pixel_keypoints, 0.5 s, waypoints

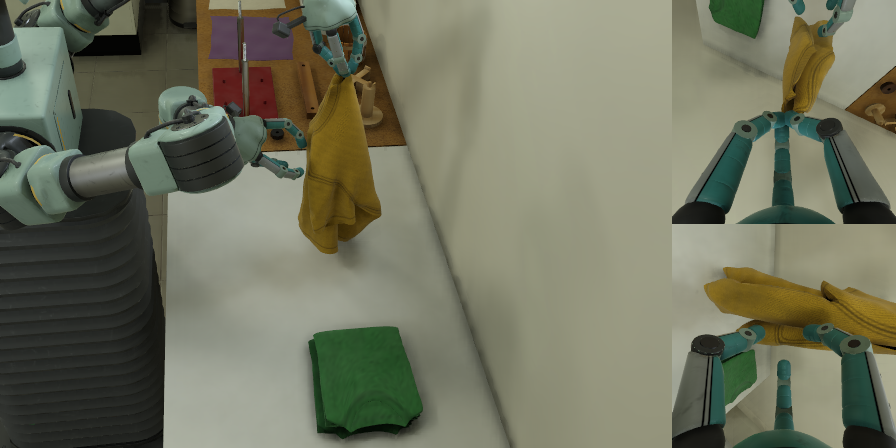R -82 -122 1364, 75 28 59, 65 -23 -72, 50, tips 0 -33 146, 29 17 147, -28 16 146. L 15 -272 1252, 26 74 63, -84 -15 52, 0, tips 0 8 147, 3 -2 146, -6 -6 146. Base. Camera 1995, 6 -70 -71

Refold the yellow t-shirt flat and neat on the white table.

R408375500448415502472396499t500500500i501500499m500500500 L490170500500265503516266497t500484491i480512484m519514486 B500500500
